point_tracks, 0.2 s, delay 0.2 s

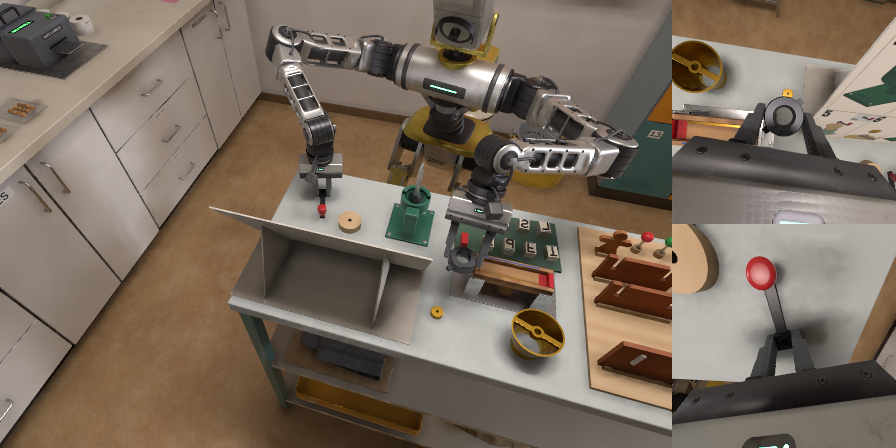R -37 -90 1127, 2 63 78, -100 1 2, 22. L 255 63 807, -15 89 42, -92 -28 26, 51. Base. Camera 1713, -2 -63 -78
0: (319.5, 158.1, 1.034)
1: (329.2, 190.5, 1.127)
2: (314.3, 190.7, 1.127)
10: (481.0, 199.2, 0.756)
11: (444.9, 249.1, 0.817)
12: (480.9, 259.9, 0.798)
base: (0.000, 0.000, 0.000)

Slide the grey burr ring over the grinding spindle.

0: (319.4, 158.0, 1.034)
1: (325.3, 190.5, 1.127)
2: (318.1, 190.6, 1.127)
10: (475.2, 144.6, 0.755)
11: (434.9, 192.0, 0.827)
12: (460.7, 207.1, 0.800)
